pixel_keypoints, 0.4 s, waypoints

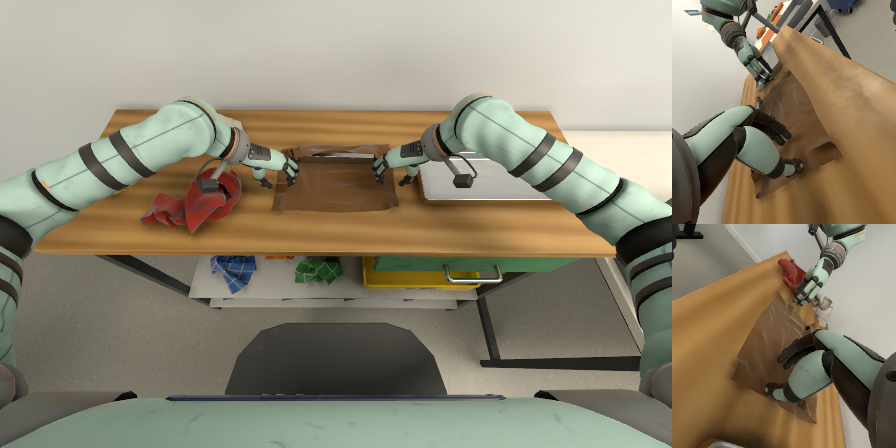R 122 -94 570, -2 40 92, -98 -19 6, 31, tips 12 18 104, 18 61 105, 3 61 105. L -123 -89 567, 2 39 92, -98 20 -6, 31, tips 12 -18 104, 18 -61 105, 3 -62 105. Base. Head 0 55. Camera 1356, 0 -47 -88

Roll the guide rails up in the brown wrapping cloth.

R570341555564387561546382557t500500500i500499500m500499500 L431340553436387559455381555t500499500i500501500m500501500 B500500500 E499500
